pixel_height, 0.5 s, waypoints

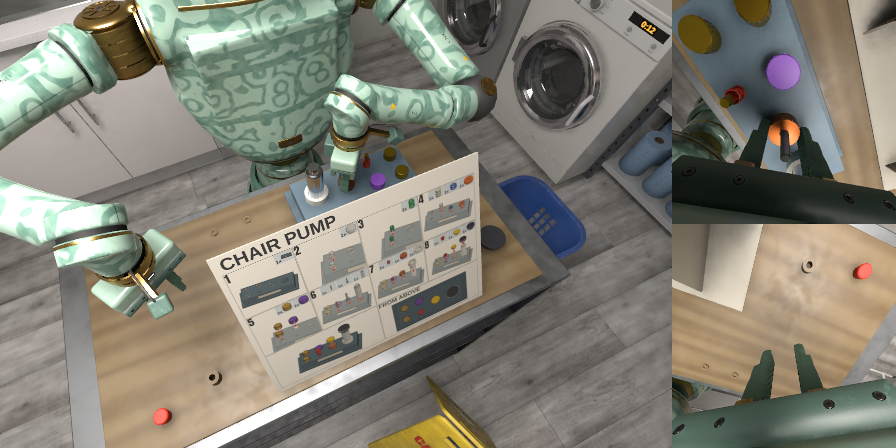R -288 575 194, 0 100 0, -54 0 -84, 27. L 3 647 470, -5 100 -1, -23 -2 -97, 36. Base. Camera 729, -3 87 49, 100 3 0

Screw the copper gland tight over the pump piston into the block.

R169293154 L346177082500501500511 B500500500
